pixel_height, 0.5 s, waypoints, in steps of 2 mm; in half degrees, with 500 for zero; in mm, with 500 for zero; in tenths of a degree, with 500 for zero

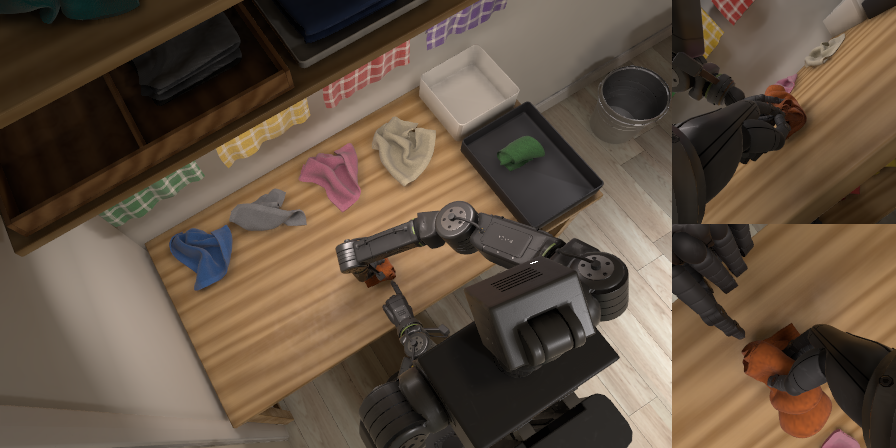R -21 1439 439, 59 65 48, -50 76 -41, 12, tips 14 23 105, 19 48 106, 4 47 105, -12 44 103, -23 43 92. L 27 1442 331, -15 93 34, 39 37 -84, 0, tips 28 -65 79, 25 -93 102, 5 -34 54, -8 -32 49, -19 -32 46. Base. Camera 2288, -9 93 36, 100 10 0

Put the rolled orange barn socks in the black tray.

R380257449497501503488t500520494i499490496m500496498r501497499l500500500 Lt500500500i500501500m500500500r500500500l500500500 B500500500
